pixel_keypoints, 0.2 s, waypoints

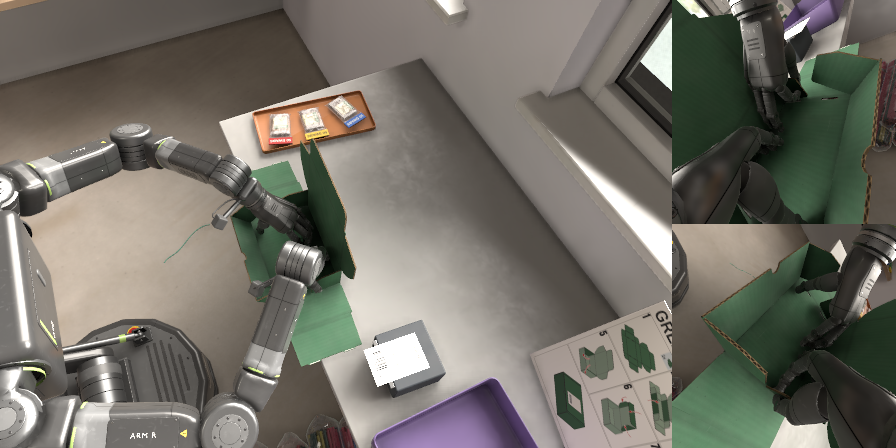R -39 142 1095, 37 65 67, -29 -60 74, 38, tips 19 44 123, 21 57 122, 3 137 116, -16 133 108, -28 100 105. L -131 37 1177, 2 50 87, -93 -30 20, 96, tips 13 13 122, 21 -106 124, 3 -106 125, -13 -107 122, -28 -104 102. Base. Camera 1817, 1 -50 -87

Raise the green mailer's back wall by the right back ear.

R460545515485605515479585507t504517492i499488495m503508494r500500500l500500500 L442488515426514512466535517t505495502i500500500m497507502r500500500l500500501 B500500500
